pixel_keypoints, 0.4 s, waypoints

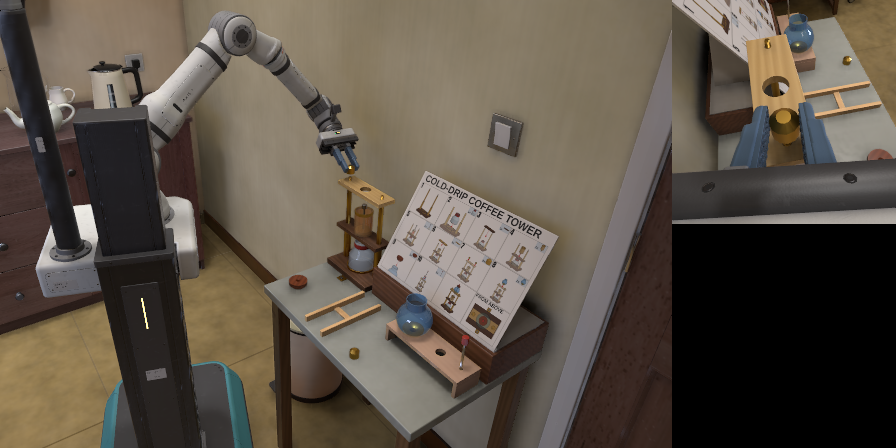R 41 -164 1529, 40 82 -41, -88 21 -42, 24. Base. Camera 929, 3 -87 -49

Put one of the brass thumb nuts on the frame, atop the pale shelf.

R497367501519412500508416502 B500500500
